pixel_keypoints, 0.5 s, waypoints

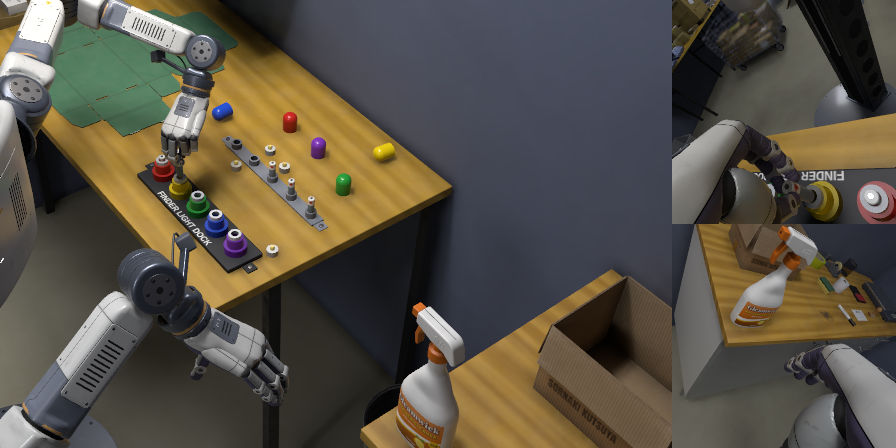R -136 216 1348, -5 73 69, 99 12 -5, 96, tips 15 -12 123, 21 106 124, 4 106 125, -13 107 122, -28 104 102. L -325 -140 1995, -5 73 68, 38 -61 69, 5, tips 15 -36 124, 24 -57 125, 6 -55 125, -10 -42 56, -22 -41 51. Base. Camera 1393, 5 -73 -69

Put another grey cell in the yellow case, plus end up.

R400644500 L341346511346411509342419512t502488496i498508497m500506497r500500500l500500500 B500500500
